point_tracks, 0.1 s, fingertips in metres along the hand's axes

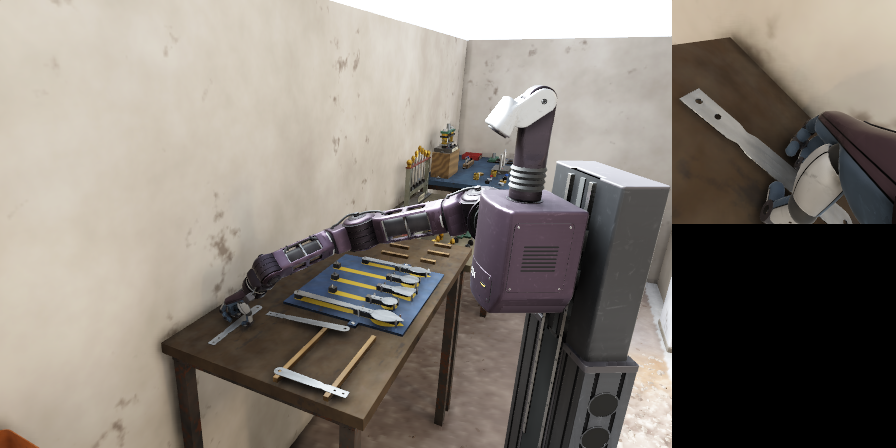R -264 269 1204, -1 95 32, -91 -15 39, 19, tips 13 17 90, 14 61 91, 5 37 62, -9 34 55, -18 33 50. Base. Camera 1462, 1 -95 -32
0: (233.5, 283.0, 1.165)
1: (242.3, 325.3, 1.197)
2: (230.3, 321.9, 1.212)
3 thumb: (0.013, 0.017, 0.090)
4 index: (0.014, 0.061, 0.091)
5 middle: (0.005, 0.037, 0.062)
6 ring: (-0.009, 0.034, 0.055)
7 little: (-0.018, 0.033, 0.050)
base: (0.000, 0.000, 0.000)

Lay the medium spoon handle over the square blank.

0: (233.4, 283.7, 1.165)
1: (242.0, 325.8, 1.197)
2: (230.5, 322.6, 1.211)
3 thumb: (0.014, 0.020, 0.090)
4 index: (0.014, 0.059, 0.092)
5 middle: (0.006, 0.036, 0.061)
7 little: (-0.017, 0.033, 0.050)
